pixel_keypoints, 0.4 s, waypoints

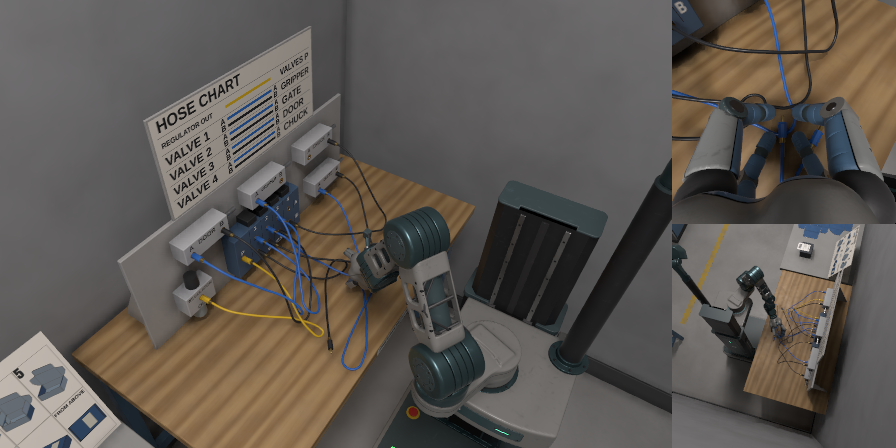R 77 121 1456, -9 0 100, 75 66 7, 39, tips 0 -28 157, 28 0 157, 0 29 158, -30 0 158. Base. Camera 1146, 1 -73 -69

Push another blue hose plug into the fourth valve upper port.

R531579506518559504531575506t500501500i499500500m500500500r502500499 B500500500
